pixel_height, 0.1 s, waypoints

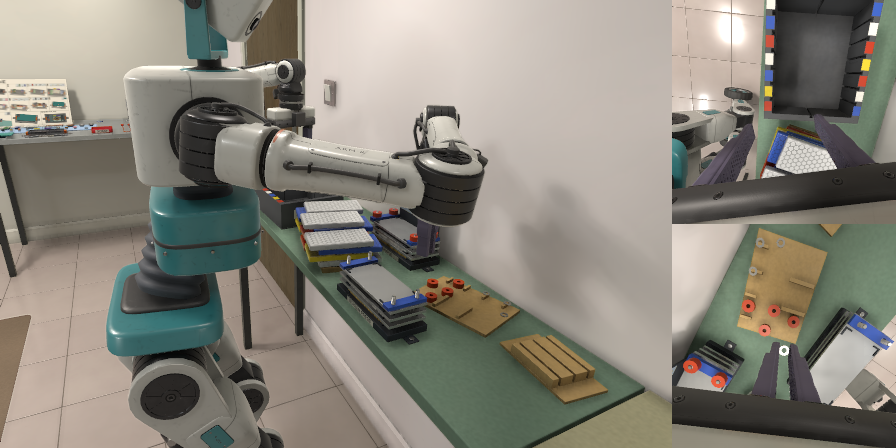R 197 387 843, 0 100 0, -63 1 -77, 14. L -117 323 1230, 0 100 0, 77 0 64, 91. Base. Camera 500, 1 37 93, 100 -2 0

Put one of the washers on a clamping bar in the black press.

R415234142499499501498 L290167176499501500500 B500500500
